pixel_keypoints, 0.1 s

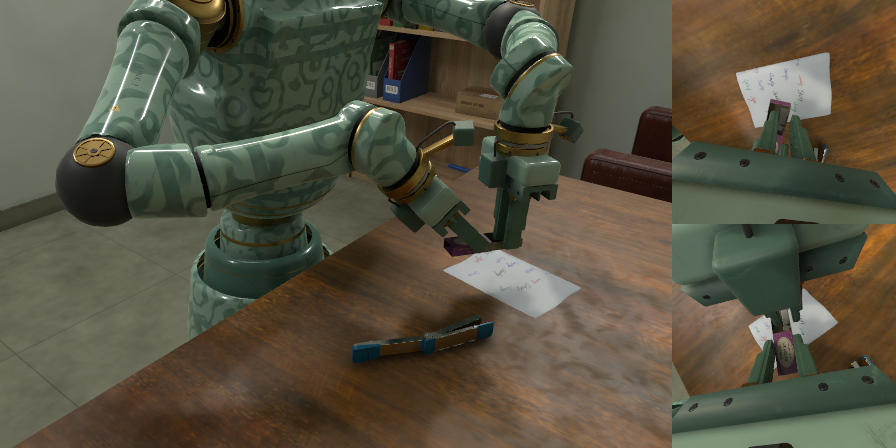R 178 16 795, 68 54 49, 27 44 -86, 26. L 226 15 799, -1 89 45, 26 43 -86, 17. Camera 445, 1 -89 -45

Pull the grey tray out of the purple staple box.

R577438500626506497640528503 L681393503675529503661511503
